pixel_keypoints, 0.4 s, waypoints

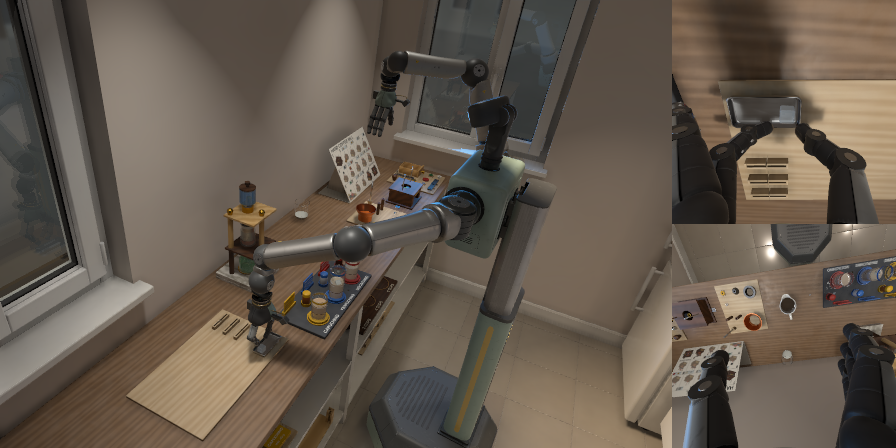R 186 -387 1902, -8 85 52, -50 41 -76, 126, tips 0 -75 145, 23 74 147, 0 74 147, -23 74 147. L -240 367 1546, -8 85 51, -52 40 -75, 25, tips 0 22 145, 23 -101 131, 0 -21 147, -23 -103 129. Base. Camera 1198, 9 -85 -52

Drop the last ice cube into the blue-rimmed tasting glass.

R550309500 L424629500419679498430664503t500500500i500498498m500500500r500500500 B500500500
